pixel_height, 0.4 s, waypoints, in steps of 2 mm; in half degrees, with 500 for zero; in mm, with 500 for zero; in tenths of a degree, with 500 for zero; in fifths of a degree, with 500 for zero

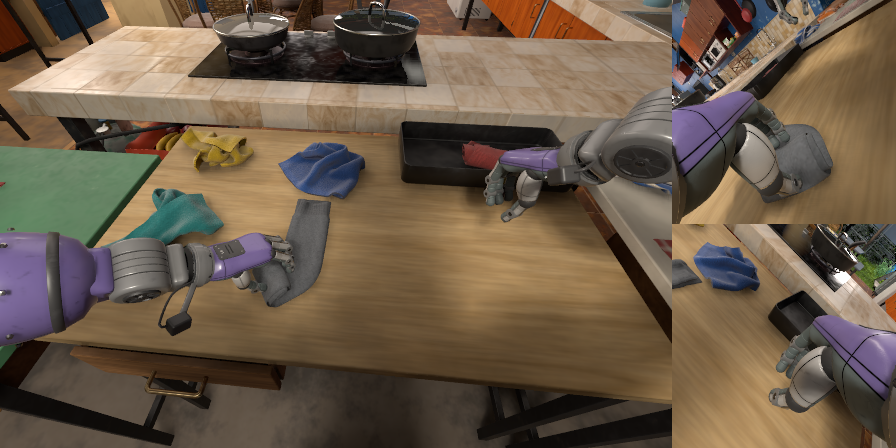R 277 353 350, 0 100 0, -20 0 98, 22, tips 15 28 124, 21 65 125, 4 65 125, -13 66 122. L -114 477 290, 28 94 19, -77 34 -55, 45, tips 15 -16 124, 21 -76 126, 4 -76 125, -13 -77 122. Base. Head 0 49. Camera 1305, 0 75 66, 100 0 0

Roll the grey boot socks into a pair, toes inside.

R500205476500500500501t500500500i500501500m500500500r500500500 L272274416511500483502t501502501i500500499m500500500r500500500 B500500500 E500500
